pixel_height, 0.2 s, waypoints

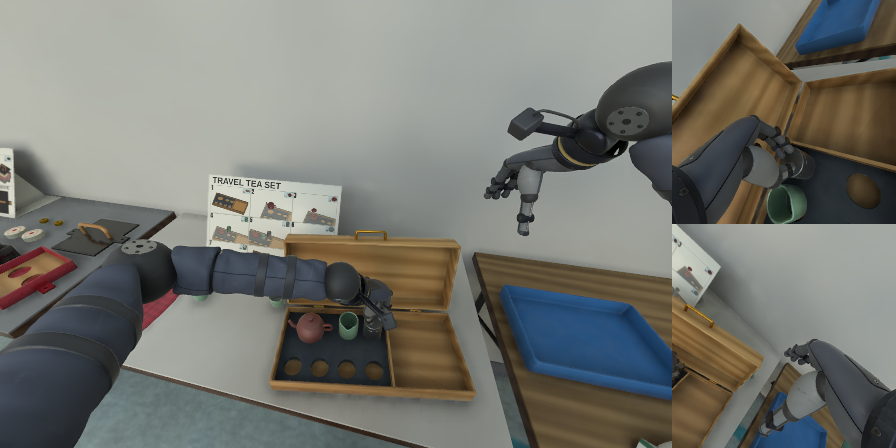R 310 246 387, 0 100 0, 5 0 100, 96, tips 15 -12 123, 21 106 124, 4 106 125, -13 107 122, -28 104 102. L 96 549 369, 0 100 0, -74 0 -67, 11, tips 15 -33 124, 24 -60 125, 6 -60 125, -10 -40 66, -22 -39 59. Base. Camera 635, 0 58 81, 100 0 0

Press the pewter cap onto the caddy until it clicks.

R505208389 L373319074500500500501t500500500i500500500m500500500r500500500l500500500
